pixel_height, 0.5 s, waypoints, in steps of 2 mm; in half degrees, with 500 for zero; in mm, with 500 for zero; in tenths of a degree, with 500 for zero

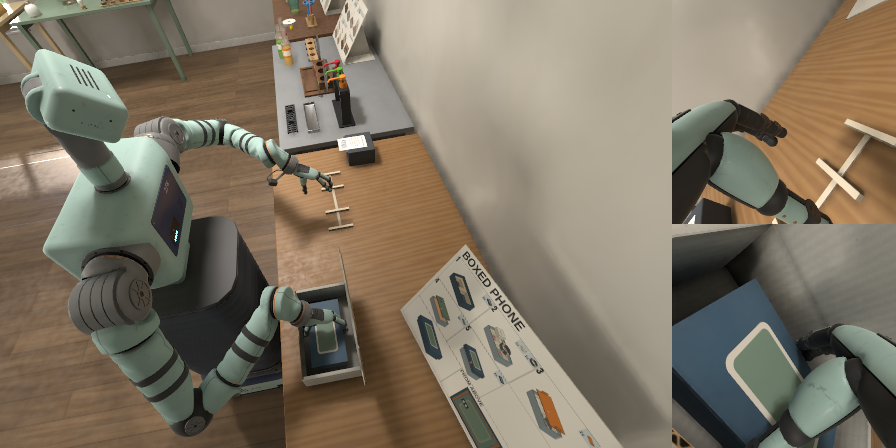R -107 873 291, 1 97 -23, 99 2 16, 81, tips 13 -16 101, 17 97 101, 4 92 105. L -135 785 748, 21 98 -2, -97 21 9, 78, tips 12 6 105, 18 -84 106, 4 -85 105. Base. Camera 1692, -7 79 60, 100 9 0

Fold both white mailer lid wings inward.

R325329412500500500500t500496497i500501498m500507495 L316189454500500500499t500500501m500499500 B500500500
